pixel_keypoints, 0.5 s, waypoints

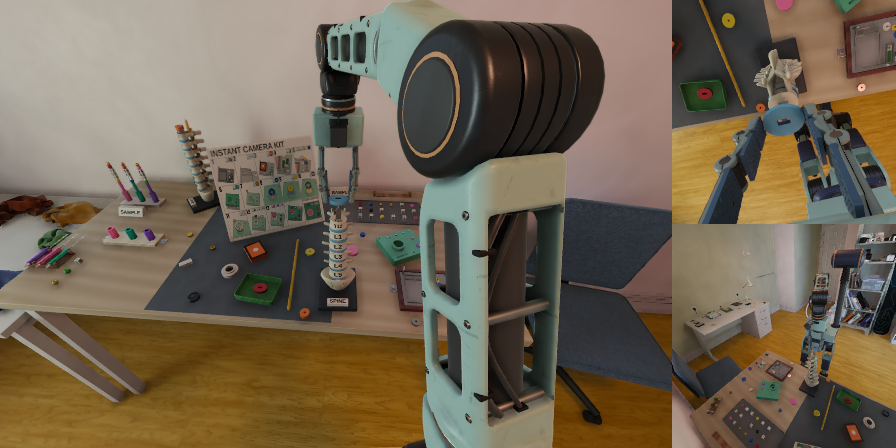R 5 -72 611, 0 79 61, 100 0 -1, 47. Base. Camera 702, 0 -78 -63

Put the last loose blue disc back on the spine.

R501389535489462524514462524
